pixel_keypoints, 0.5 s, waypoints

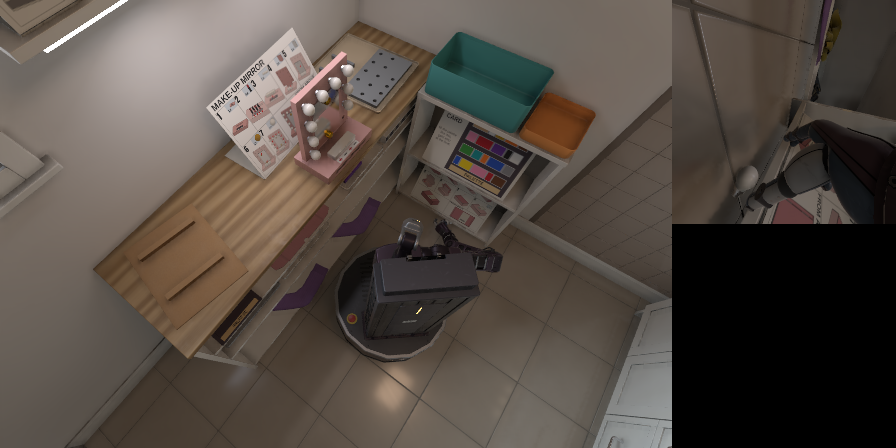R 600 11 1908, 51 -36 78, -81 -51 28, 80, tips 23 -1 106, 20 90 104, 5 93 105, -8 34 61, -21 32 59. Base. Camera 1817, -4 -43 -90

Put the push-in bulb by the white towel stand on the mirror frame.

R601514505614506506600495503t489504499i500486502m500484500r500500496l504500492 B500500500
